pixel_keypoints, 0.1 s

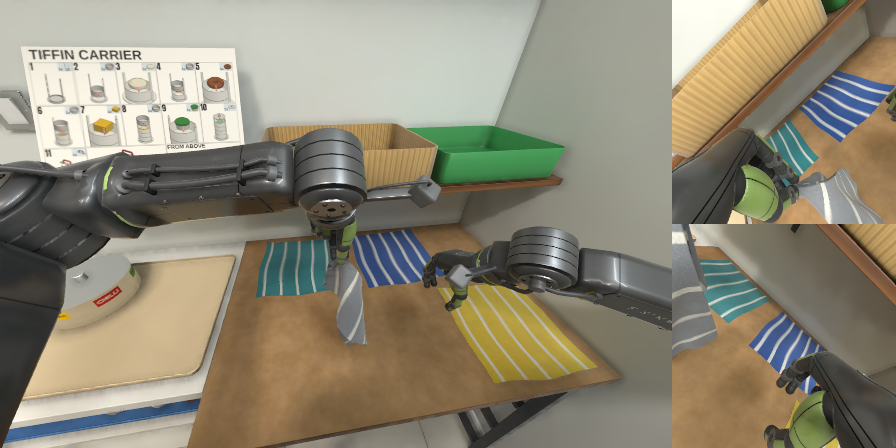R 223 148 480, 0 82 57, -27 -55 79, 46, tips 15 16 124, 24 78 126, 7 77 125, -10 40 66, -21 39 59. L 8 53 408, -1 82 58, 0 58 -82, 0, tips 17 -34 124, 24 -46 124, 4 -42 123, -10 -43 56, -22 -41 51. Base. Head -9 34. Camera 1325, 0 -82 -57

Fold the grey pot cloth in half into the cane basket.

R619539500t500500500i500500500r500500500l500500500 L505454500t500485495i497508497m502505497r500500500l501501501 B500500500
